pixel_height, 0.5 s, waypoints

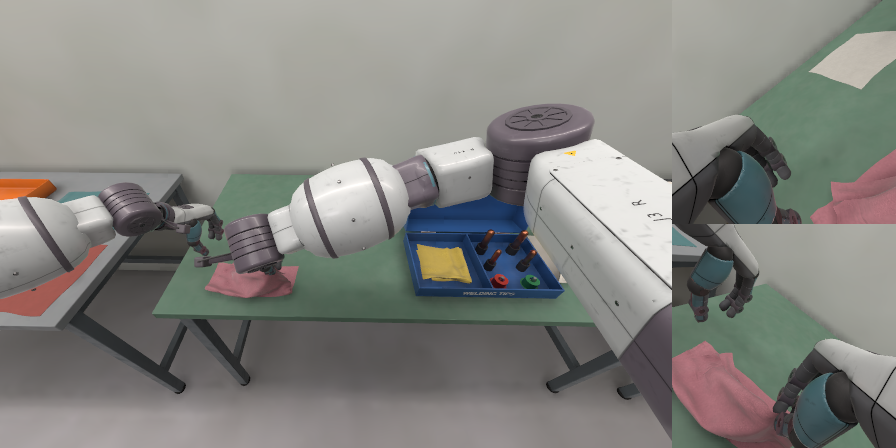R -168 539 396, 0 100 0, -10 0 99, 0, tips 22 52 151, 30 68 154, 6 65 153. L -368 552 496, 0 100 1, -19 1 -98, 40, tips 21 -28 153, 30 -88 155, 6 -88 154. Base. Head 0 44. Camera 646, 0 69 72, 100 0 0

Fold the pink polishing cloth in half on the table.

R268279110500500500500t502517493i499486495m501497499 L207238104500502500500t500500500i500500500m500500500 B500500500
